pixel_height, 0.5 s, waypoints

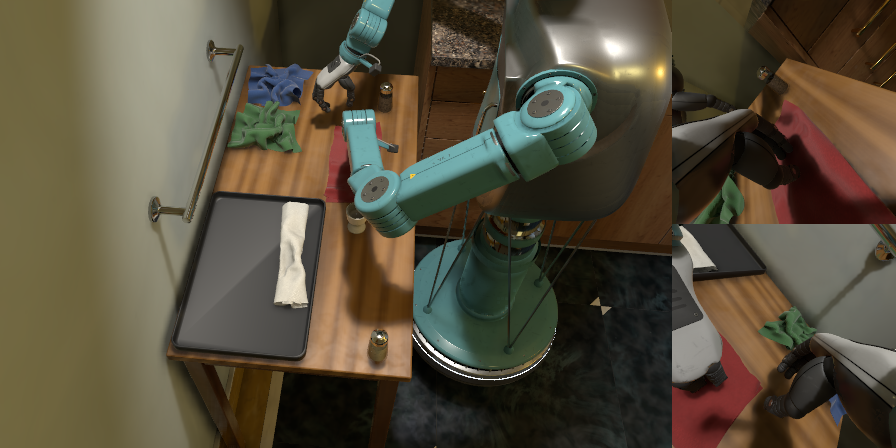R 4 1026 1127, 18 98 2, -98 18 -8, 40, tips 15 19 125, 21 75 126, 4 74 126. L 50 1084 1017, -12 99 2, -10 0 -100, 20, tips 15 -30 124, 21 -66 126, 4 -64 125. Base. Camera 1107, 0 81 59, 100 0 0

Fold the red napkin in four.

R337103081500500500501t500500500i500500500m500501500 L355153025501500495514t500507500i500495499m500492500
